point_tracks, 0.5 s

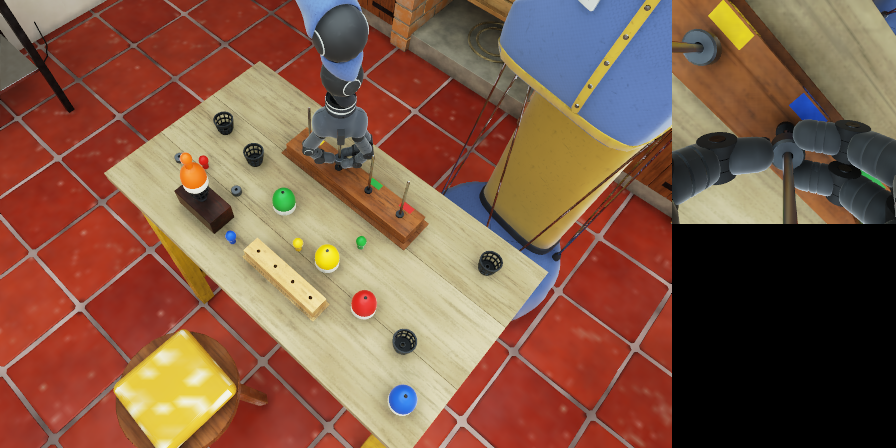R 5 -143 1125, -2 47 88, 100 -3 4, 11, tips 0 -18 158, 15 15 160, -15 15 160. Base. Camera 992, 2 -47 -88
0: (338.7, 125.1, 1.019)
1: (330.4, 159.6, 1.124)
2: (344.1, 159.2, 1.125)
3: (0.000, -0.018, 0.158)
4: (0.015, 0.015, 0.160)
5: (-0.015, 0.015, 0.160)
base: (0.000, 0.000, 0.000)

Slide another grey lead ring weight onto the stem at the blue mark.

0: (338.7, 125.4, 1.020)
1: (328.1, 159.9, 1.125)
2: (346.3, 159.5, 1.127)
3: (0.000, -0.024, 0.159)
4: (0.015, 0.020, 0.160)
5: (-0.015, 0.020, 0.160)
